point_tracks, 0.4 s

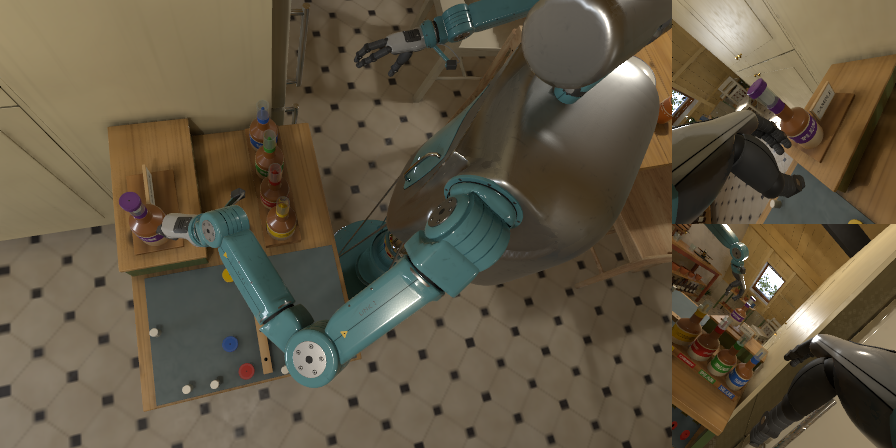R 106 -410 1085, -59 34 73, -78 0 -63, 96, tips 15 -12 123, 21 106 124, 4 106 125. L -331 26 929, -15 30 94, 97 21 9, 43, tips 15 -18 124, 24 -76 126, 7 -76 125. Base. Camera 1194, 15 -30 -94
0: (408.2, 35.8, 0.998)
1: (390.5, 71.8, 1.122)
2: (358.9, 61.1, 1.049)
3: (0.015, -0.012, 0.123)
4: (0.021, 0.106, 0.124)
5: (0.004, 0.106, 0.125)
10: (176.6, 218.2, 0.816)
11: (201.8, 237.6, 0.931)
12: (173.6, 231.9, 0.926)
13: (0.015, -0.018, 0.124)
14: (0.024, -0.076, 0.126)
15: (0.007, -0.076, 0.125)
base: (0.000, 0.000, 0.000)

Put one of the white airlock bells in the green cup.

0: (408.3, 35.8, 0.998)
1: (390.6, 71.8, 1.122)
2: (358.9, 61.1, 1.049)
10: (149.3, 263.7, 0.797)
11: (178.9, 276.0, 0.914)
12: (148.9, 274.4, 0.905)
13: (0.015, -0.017, 0.125)
15: (0.007, -0.076, 0.126)
